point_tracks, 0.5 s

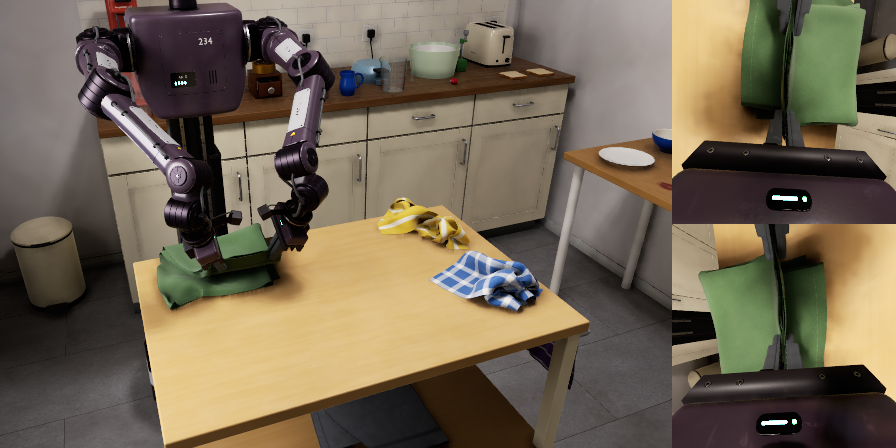R -269 92 1357, 18 54 82, 34 75 -57, 6. L -152 69 1399, -46 66 59, -34 -75 57, 5. Base. Camera 1597, 0 -88 -47
0: (200.2, 235.3, 1.258)
1: (217.9, 258.2, 1.364)
2: (220.4, 267.0, 1.349)
10: (292.2, 218.5, 1.328)
11: (270.0, 247.9, 1.406)
12: (272.8, 255.9, 1.392)
base: (0.000, 0.000, 0.000)

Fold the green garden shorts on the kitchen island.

0: (204.4, 248.9, 1.250)
1: (221.3, 270.4, 1.356)
2: (223.9, 279.4, 1.342)
10: (295.4, 231.5, 1.319)
11: (272.8, 260.6, 1.396)
12: (275.1, 267.3, 1.385)
